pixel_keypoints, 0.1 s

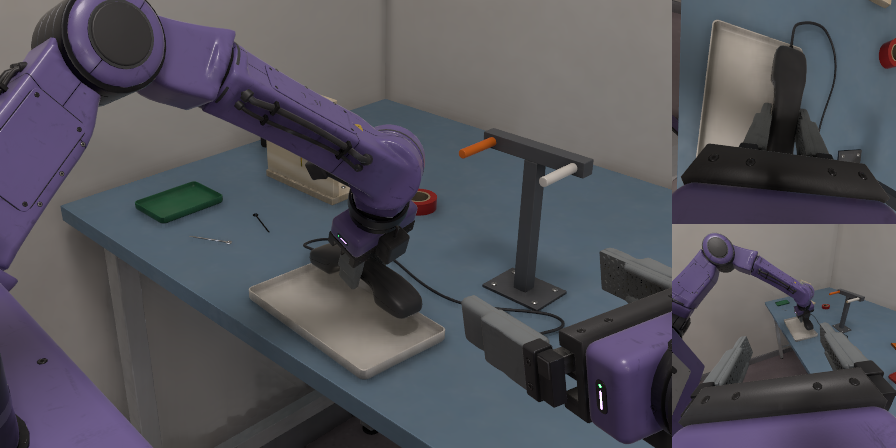R 135 46 556, -39 -26 88, 91 -27 32, 94. L 35 55 1124, -10 56 82, 77 -48 42, 35. Camera 617, -2 -89 -45

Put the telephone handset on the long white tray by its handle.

R852723501636649501785568501 L536510504536574502510602505
